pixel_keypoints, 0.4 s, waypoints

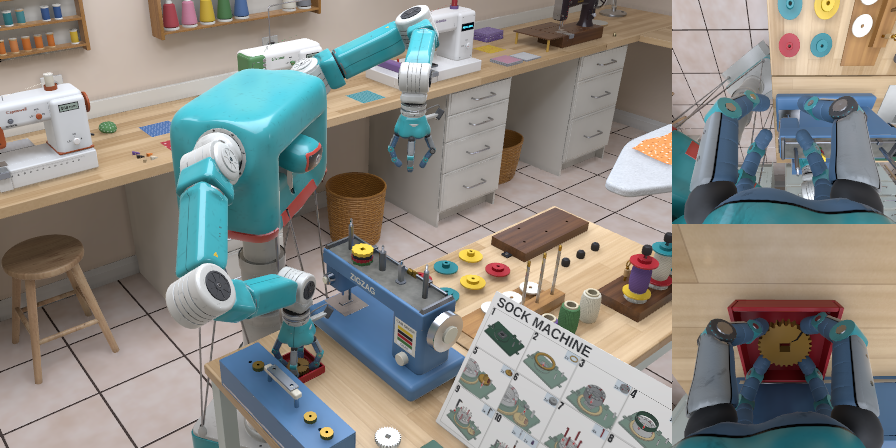R -86 317 1572, 0 88 48, -12 48 -87, 47, tips 0 -29 123, 30 0 123, 0 31 123, -30 0 123. L 183 -150 1699, 1 87 49, 99 6 -12, 41, tips 0 27 123, 28 0 124, 0 -27 123, -28 0 123. Base. Camera 1058, 0 -87 -49

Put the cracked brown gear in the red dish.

R460639498464688500459720495t500495500i505500500m500505500r495500500 L575338500588408500560406500t500501500i500500500m500500500r500500500 B500500500
